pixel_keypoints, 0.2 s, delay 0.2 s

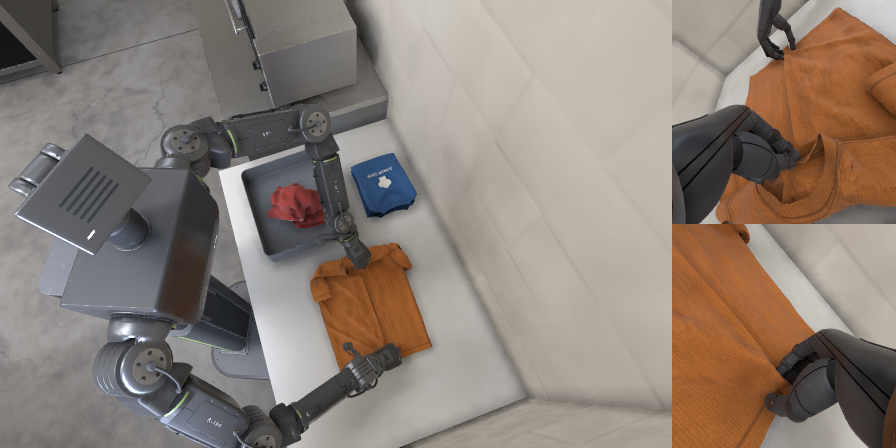R 148 394 1125, 6 39 92, 87 -47 15, 21, tips 13 22 104, 17 55 105, 4 57 105, -10 51 102, -24 53 92. L 66 133 1212, 6 39 92, -60 -72 35, 0, tips 11 -39 103, 19 -43 106, 3 -42 106, -11 -38 102, -23 -39 92. Base. Camera 1208, -5 -40 -92

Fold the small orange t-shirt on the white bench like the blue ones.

R553700492543711492557698494t499500500i500500500m500500500r500500500l501499500 L518538486516553488522563484t510458464i494530482m502517490r500500500l500500500 B500500500
